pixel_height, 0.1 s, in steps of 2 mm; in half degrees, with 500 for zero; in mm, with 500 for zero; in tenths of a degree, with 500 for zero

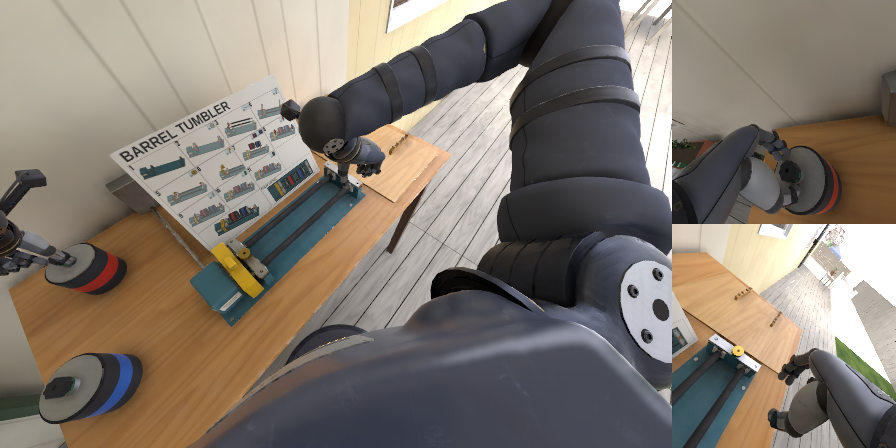R 43 391 368, 0 100 0, 67 0 74, 42, tips 15 18 124, 23 75 125, 6 75 125, -10 40 66, -22 39 60. L -602 446 189, 0 100 1, 99 0 -14, 41, tips 15 -19 124, 24 -75 126, 6 -75 125, -10 -40 66, -22 -39 60. Base. Camera 1407, 0 85 52, 100 0 0

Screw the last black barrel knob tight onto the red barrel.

R353177508500500500499t500500500i500501501m500500500r500500499l500500499 L054257480499464500501t500501500m500500500r500500500l500500500 B500500500
